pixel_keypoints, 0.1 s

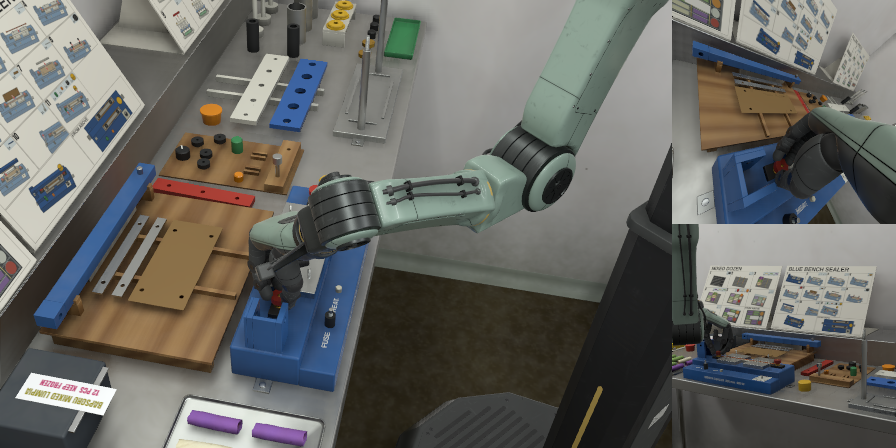R -83 98 1057, -5 76 65, -53 -57 63, 12, tips 13 39 147, 31 67 149, 8 72 150, -13 51 68. Base. Camera 855, 4 -76 -65

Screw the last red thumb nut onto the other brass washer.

R442504502446605505439591498t517527490i497491496m499484492r500499500 B500500500
